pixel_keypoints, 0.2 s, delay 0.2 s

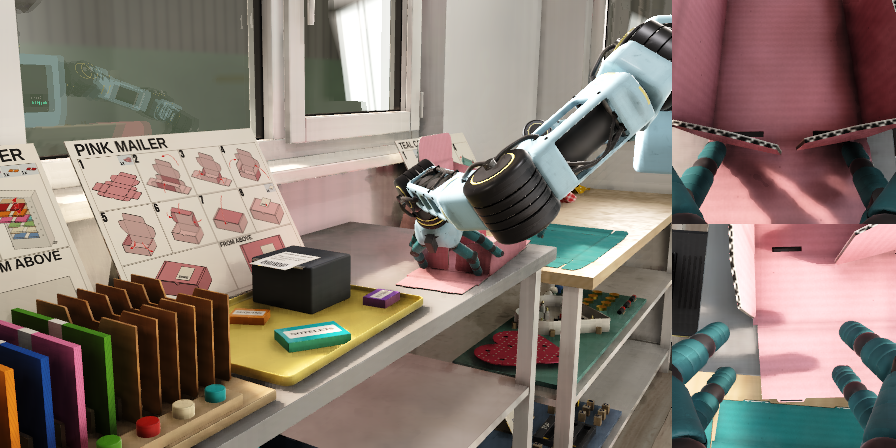R 405 7 1579, -25 93 -26, -87 -10 48, 74, tips 19 -45 131, 19 46 131, -19 45 132, -19 -45 131. L 217 64 1332, 35 58 74, 87 9 -49, 112, tips 19 86 120, 19 -83 122, -19 -53 132, -19 54 132. Base. Camera 344, 0 -98 -19

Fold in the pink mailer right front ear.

R688431494699508495659502493i500500500m500500500r500500500 L599500503648562502583549502t500498501i500502502m500505501r500495501 B500500500
